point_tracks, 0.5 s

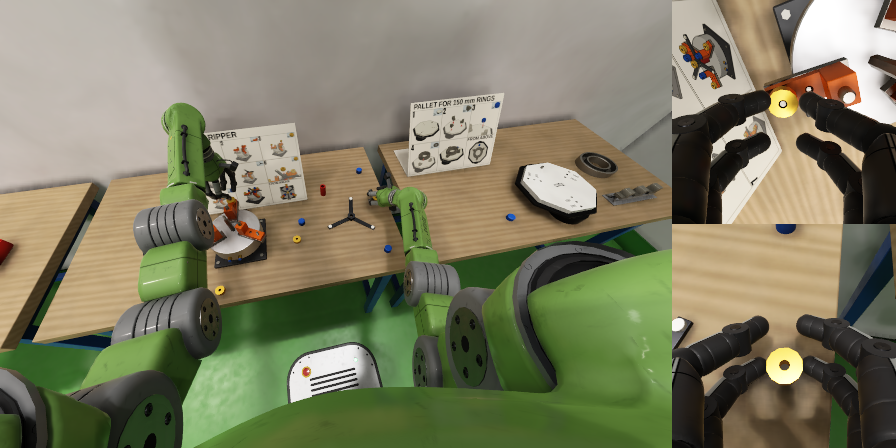R 169 -126 944, -28 -21 94, 93 -31 21, 19, tips 18 -18 146, 18 17 146, -18 21 148, -18 -21 147. L -374 -108 760, 0 56 83, -15 82 -55, 20, tips 18 18 147, 18 -18 147, -18 -18 147, -18 18 147. Base. Camera 742, 0 -56 -83
0: (389.6, 196.0, 0.831)
1: (370.9, 194.5, 0.940)
2: (379.2, 191.9, 0.948)
3: (0.018, -0.018, 0.146)
4: (0.018, 0.017, 0.146)
5: (-0.018, 0.021, 0.148)
6: (-0.018, -0.021, 0.147)
10: (208.0, 163.6, 0.660)
11: (222.2, 195.5, 0.749)
12: (227.1, 186.8, 0.771)
13: (0.018, 0.018, 0.147)
14: (0.018, -0.018, 0.147)
15: (-0.018, -0.018, 0.147)
16: (-0.018, 0.018, 0.147)
base: (0.000, 0.000, 0.000)

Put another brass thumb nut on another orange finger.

0: (391.3, 190.5, 0.808)
1: (371.7, 189.7, 0.915)
2: (380.5, 186.9, 0.924)
3: (0.018, -0.019, 0.146)
4: (0.018, 0.018, 0.146)
5: (-0.018, 0.015, 0.146)
6: (-0.018, -0.016, 0.146)
10: (208.0, 163.6, 0.660)
11: (222.2, 195.5, 0.749)
12: (227.2, 186.7, 0.771)
13: (0.018, 0.019, 0.147)
14: (0.018, -0.018, 0.146)
